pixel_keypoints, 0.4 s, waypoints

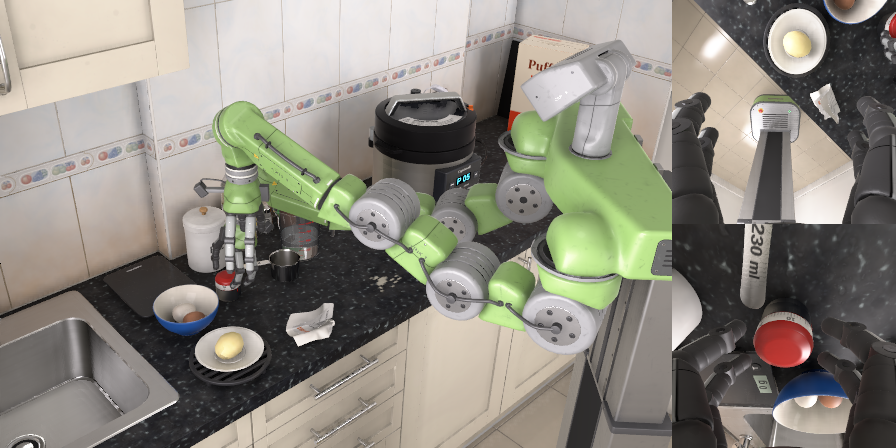R -257 120 1834, -24 86 45, 58 49 -64, 67, tips 18 -41 146, 18 42 146, -18 42 147, -18 -42 146. L -174 42 1455, 0 86 51, 6 -51 86, 126, tips 18 74 147, 18 -74 147, -18 -74 147, -18 74 147. Camera 2022, 1 -86 -51

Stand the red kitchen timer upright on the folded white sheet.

R401530510385578508400605511t500500500i500500500m500500500r500500500 L407450500416502500404562500
